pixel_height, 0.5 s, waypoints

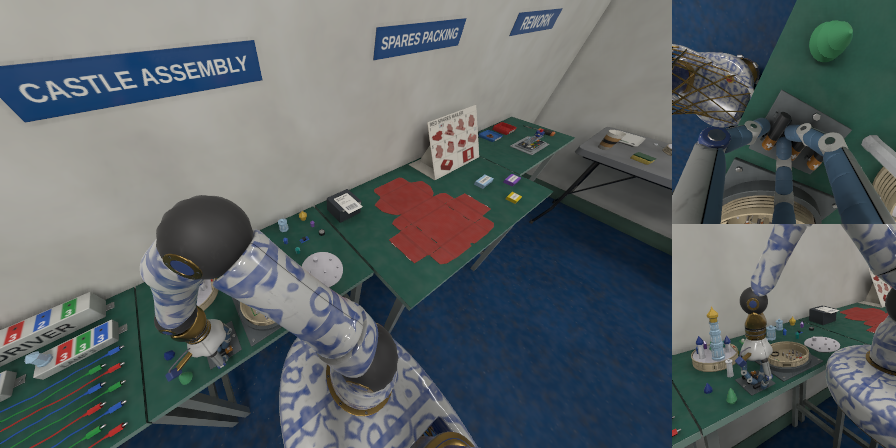R -331 721 177, 0 100 -1, -57 0 82, 15, tips 0 -27 147, 8 5 146, -8 5 146. Base. Camera 740, 0 73 68, 100 0 0

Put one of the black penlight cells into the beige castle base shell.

R221348017500500500485t500506500i495497501m505497501 B500500500
